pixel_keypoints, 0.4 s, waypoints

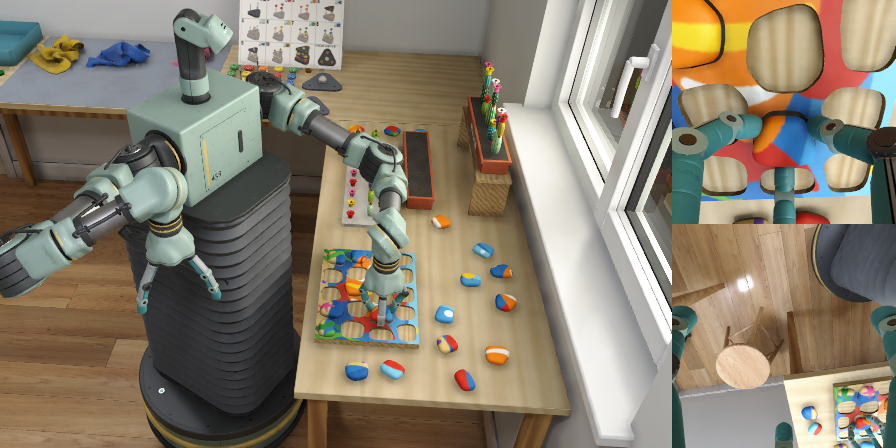R -316 123 1297, -2 78 63, 69 -45 58, 142, tips 0 -82 147, 71 41 147, -71 41 147. L 109 211 1566, -2 78 63, 91 -24 33, 42, tips 0 29 145, 25 -14 146, -25 -14 146. Base. Camera 1181, 2 -78 -63

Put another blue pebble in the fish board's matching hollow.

R333522500 L547575500556623501532635499t500502500i501499500m499499500 B500500500
